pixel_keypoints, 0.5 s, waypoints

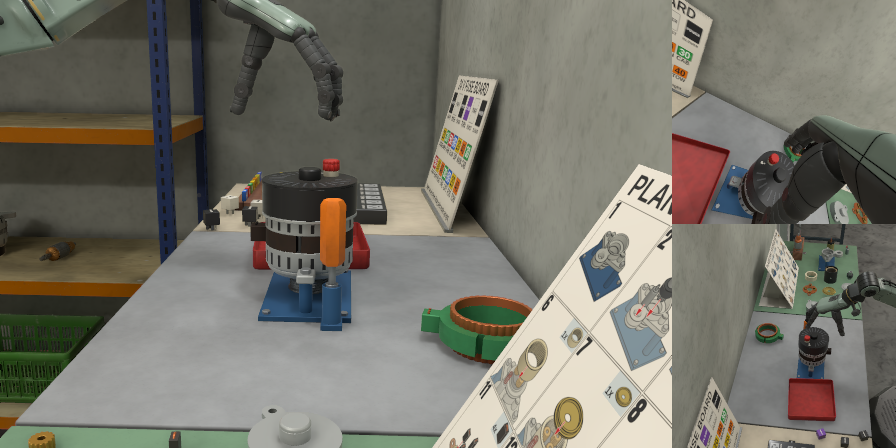R -72 -165 883, -1 97 25, 96 8 -26, 115, tips 19 -13 148, 27 125 149, 5 126 150, -16 126 145. Base. Camera 323, 2 -97 -25

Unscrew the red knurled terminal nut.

R445182429399324439493330423 B513501549
